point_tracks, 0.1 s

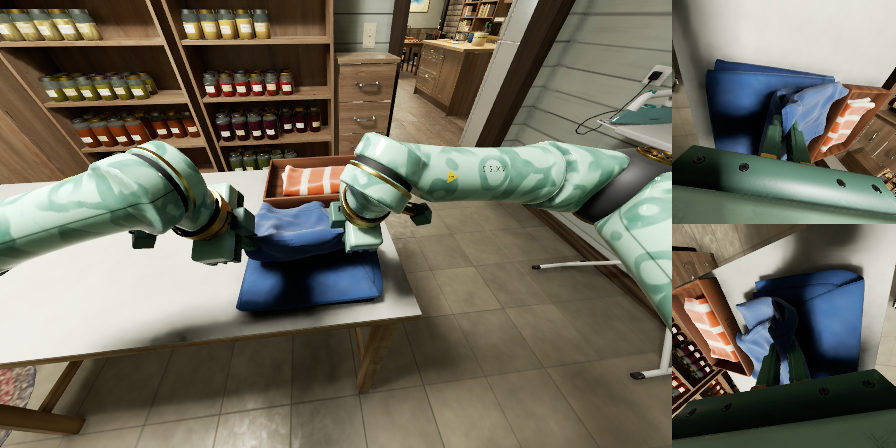R 23 17 438, -13 34 93, 10 94 -33, 12. L -161 32 420, 10 32 94, -10 -94 33, 8. Base. Head -6 43. Camera 436, 0 -73 -68
0: (361.6, 207.0, 0.326)
1: (345.9, 224.3, 0.443)
2: (347.8, 239.6, 0.433)
10: (209.2, 217.9, 0.307)
11: (249.5, 232.9, 0.425)
12: (249.0, 247.4, 0.415)
base: (0.000, 0.000, 0.000)
head: (-0.100, 0.749)

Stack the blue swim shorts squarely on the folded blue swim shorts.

0: (362.8, 222.6, 0.326)
1: (346.7, 234.8, 0.443)
2: (348.3, 248.1, 0.436)
10: (209.9, 235.1, 0.308)
11: (250.3, 243.4, 0.426)
12: (250.1, 257.1, 0.418)
head: (-0.099, 0.748)
